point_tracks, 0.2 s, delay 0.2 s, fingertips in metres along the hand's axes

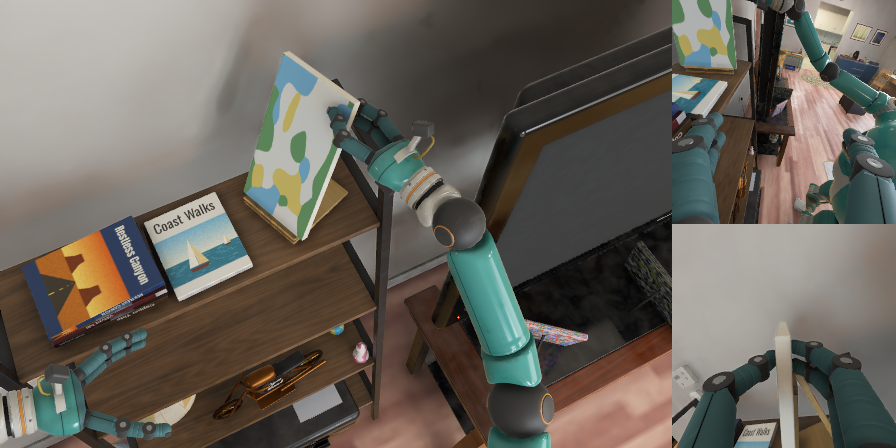R 9 -162 945, -68 -69 25, 62 -36 70, 8, tips 0 -13 145, 12 12 146, -12 12 146. L -267 225 919, 88 -13 45, 39 73 -56, 126, tips 0 75 145, 12 -74 147, -12 -74 147. Camera 2235, 0 -47 -88
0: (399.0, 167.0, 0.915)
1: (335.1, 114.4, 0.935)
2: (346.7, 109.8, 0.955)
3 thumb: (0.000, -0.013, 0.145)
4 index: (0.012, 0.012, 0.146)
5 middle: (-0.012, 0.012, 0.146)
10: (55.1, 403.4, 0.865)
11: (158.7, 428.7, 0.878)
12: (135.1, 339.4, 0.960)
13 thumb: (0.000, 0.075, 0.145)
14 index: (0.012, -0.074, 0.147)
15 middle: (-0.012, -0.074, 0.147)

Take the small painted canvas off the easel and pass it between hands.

0: (401.3, 167.4, 0.896)
1: (337.7, 113.0, 0.919)
2: (346.2, 109.7, 0.933)
3 thumb: (0.000, 0.017, 0.128)
4 index: (0.012, -0.011, 0.134)
5 middle: (-0.012, -0.011, 0.134)
10: (73.9, 411.0, 0.882)
11: (176.2, 432.0, 0.895)
12: (149.0, 344.1, 0.975)
